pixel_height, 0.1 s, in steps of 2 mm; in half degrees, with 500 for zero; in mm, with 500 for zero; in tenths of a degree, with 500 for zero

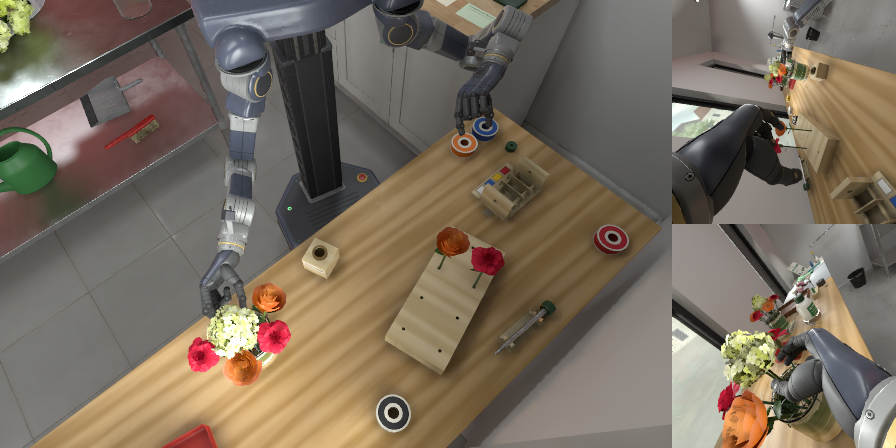R -273 897 276, 49 22 -85, -86 -3 -51, 29, tips 15 25 125, 24 69 125, 7 69 126, -10 40 66, -21 39 59. L 285 829 703, 12 76 -64, 85 25 46, 48, tips 15 -4 125, 15 -90 126, 6 -44 74, -10 -41 66, -21 -39 60. Base. Camera 1938, -5 88 47, 100 6 0

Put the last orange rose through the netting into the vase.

R228292532501491503499t500500500i500500500m500500500r500500500l500500500 L474125554t500500500i500500500m500500500l500500500 B500500500
